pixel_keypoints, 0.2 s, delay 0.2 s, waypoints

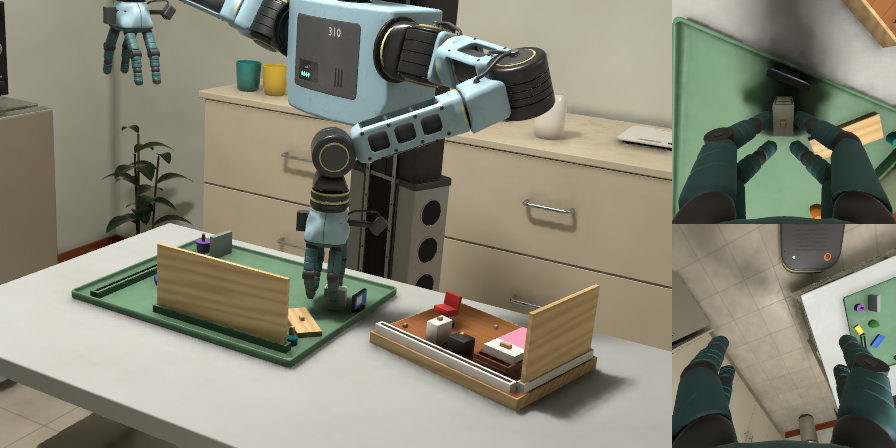R -391 -290 1745, -6 95 31, 63 28 -73, 112, tips 19 -66 131, 19 66 131, -19 66 131, -19 -66 131. L -19 101 1446, -6 95 31, -16 29 -94, 18, tips 19 16 131, 19 -17 131, -19 -16 131, -19 14 131. Base. Camera 577, 6 -95 -31

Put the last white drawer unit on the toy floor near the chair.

R296177500281265500312281500 L492486500486597506488590494t500485494i500522490m500519491r500481491 B500500500
